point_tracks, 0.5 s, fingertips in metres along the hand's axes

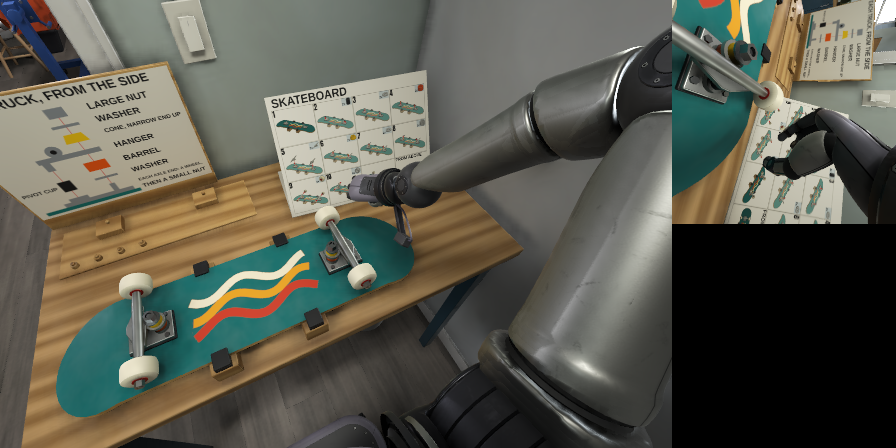R 66 -50 650, 20 12 97, -94 -25 22, 17, tips 13 19 104, 13 60 106, 5 36 62, -8 33 55. Base. Head -25 52. Camera 637, 0 -62 -79
0: (358.9, 186.5, 0.533)
1: (374.2, 201.6, 0.645)
2: (357.6, 197.6, 0.654)
3 thumb: (0.013, 0.019, 0.104)
4 index: (0.013, 0.060, 0.106)
5 middle: (0.005, 0.036, 0.062)
6 ring: (-0.008, 0.033, 0.055)
base: (0.000, 0.000, 0.000)
head: (-0.435, 0.906)

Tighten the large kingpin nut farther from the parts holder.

0: (336.0, 179.2, 0.487)
1: (349.6, 221.8, 0.584)
2: (330.8, 220.3, 0.589)
3 thumb: (0.012, 0.018, 0.104)
4 index: (0.012, 0.060, 0.106)
